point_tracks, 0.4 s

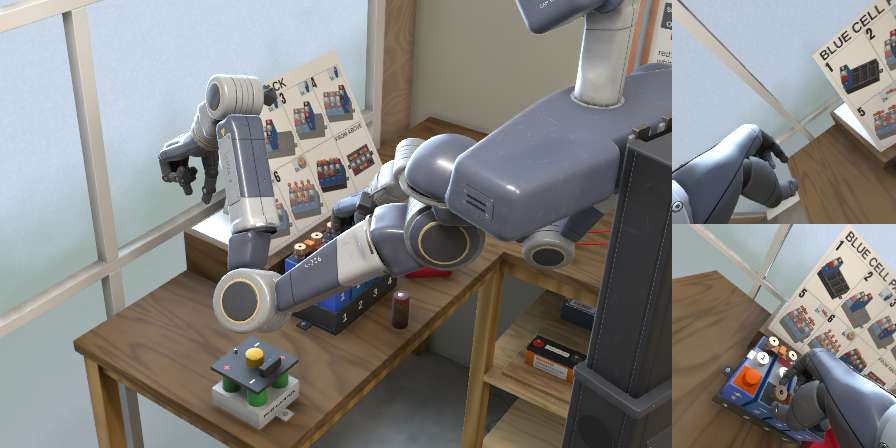R 29 45 1726, -1 86 52, -80 -32 51, 13, tips 15 28 124, 17 67 126, 7 45 70, -10 42 62, -22 41 56. L -231 -54 1542, -1 85 52, 78 34 -52, 14, tips 15 -26 125, 15 -67 125, 6 -44 74, -10 -40 66, -22 -39 59. Base. Camera 1085, 1 -85 -52
0: (352.1, 191.0, 1.664)
1: (358.0, 250.4, 1.718)
2: (343.6, 244.4, 1.735)
3: (0.015, 0.028, 0.124)
4: (0.017, 0.067, 0.126)
5: (0.007, 0.045, 0.070)
6: (-0.010, 0.042, 0.062)
7: (-0.022, 0.041, 0.056)
10: (190.8, 125.2, 1.479)
11: (202.9, 193.9, 1.533)
12: (188.5, 187.5, 1.550)
13: (0.015, -0.026, 0.125)
14: (0.015, -0.067, 0.125)
15: (0.006, -0.044, 0.074)
16: (-0.010, -0.040, 0.066)
17: (-0.022, -0.039, 0.059)
base: (0.000, 0.000, 0.000)

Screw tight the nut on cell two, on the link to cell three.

0: (352.0, 190.9, 1.664)
1: (355.1, 249.1, 1.721)
2: (346.4, 245.5, 1.732)
3: (0.004, 0.039, 0.124)
4: (0.028, 0.056, 0.125)
7: (-0.021, 0.041, 0.056)
10: (190.8, 125.2, 1.479)
11: (202.8, 193.9, 1.533)
12: (188.5, 187.5, 1.551)
13: (0.016, -0.026, 0.125)
17: (-0.021, -0.039, 0.059)
